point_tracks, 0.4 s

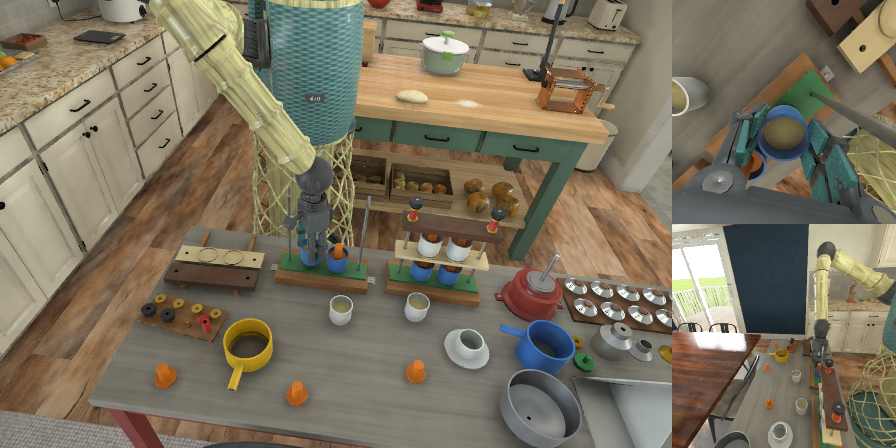R -65 62 1037, -7 75 66, -42 -62 66, 54. Camera 1674, 7 -75 -66
0: (311.9, 211.8, 0.958)
1: (315.9, 256.1, 1.013)
2: (305.3, 237.6, 1.061)

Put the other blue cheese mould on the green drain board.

0: (311.7, 215.4, 0.967)
1: (315.4, 258.4, 1.024)
2: (305.6, 241.1, 1.070)
